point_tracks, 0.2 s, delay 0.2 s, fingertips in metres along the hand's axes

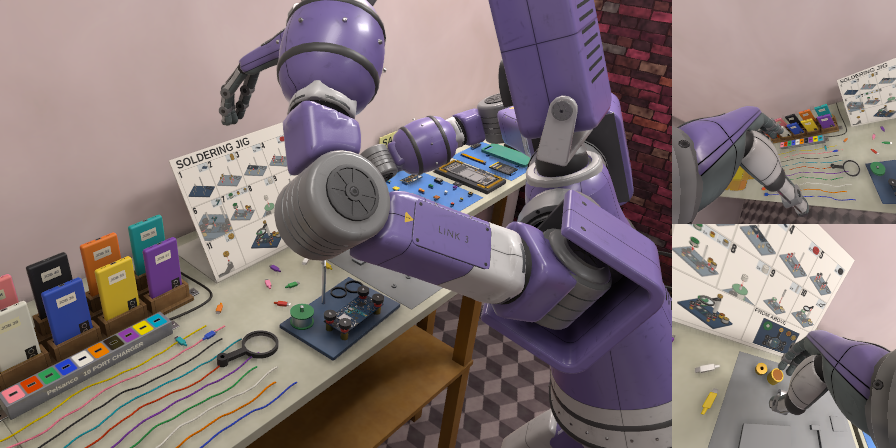R 27 -8 1539, -2 86 52, -44 -47 76, 41, tips 15 19 125, 24 75 125, 6 75 126, -10 40 66. L -87 -148 886, -3 85 52, 94 20 -27, 96, tips 15 12 123, 21 -106 124, 4 -106 125, -13 -107 122. Base. Camera 877, 3 -85 -52
0: (347.8, 175.7, 1.477)
1: (352.0, 225.5, 1.516)
2: (340.5, 213.8, 1.563)
3 thumb: (0.015, 0.019, 0.125)
4 index: (0.024, 0.075, 0.125)
5 middle: (0.006, 0.075, 0.126)
6 ring: (-0.010, 0.040, 0.066)
10: (271.0, 31.7, 0.823)
11: (311.5, 124.1, 0.870)
12: (236.2, 111.6, 0.901)
13 thumb: (0.015, 0.012, 0.123)
14 index: (0.021, -0.106, 0.124)
15 middle: (0.004, -0.106, 0.125)
16 ring: (-0.013, -0.107, 0.122)
base: (0.000, 0.000, 0.000)

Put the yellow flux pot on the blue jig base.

0: (344.9, 176.9, 1.531)
1: (346.8, 225.3, 1.568)
2: (340.3, 213.2, 1.619)
3 thumb: (0.015, 0.018, 0.125)
5 middle: (0.006, 0.075, 0.125)
6 ring: (-0.010, 0.040, 0.067)
10: (270.5, 32.1, 0.823)
11: (311.1, 124.4, 0.870)
12: (235.9, 112.0, 0.902)
